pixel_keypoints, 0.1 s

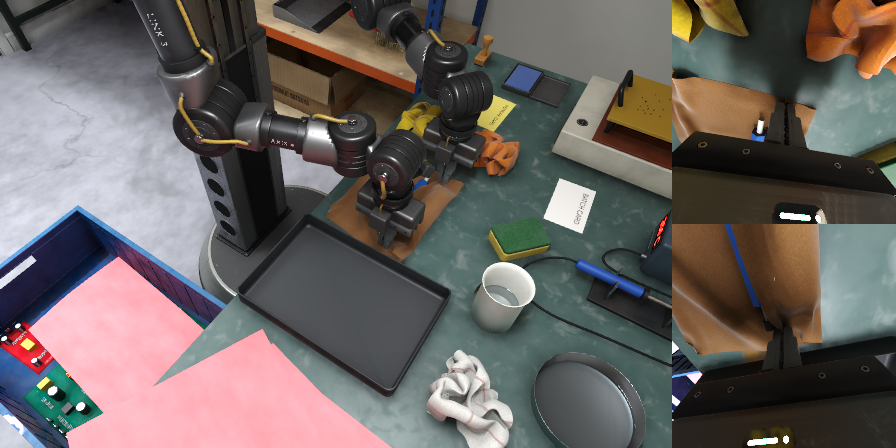R 93 30 892, 0 62 79, 82 45 -35, 2. L 228 -102 996, 1 60 80, 82 45 -35, 3. Base. Camera 741, 0 -61 -79

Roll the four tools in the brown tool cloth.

R557453484544512487557522485 L619356488614425488603416491 B500500500
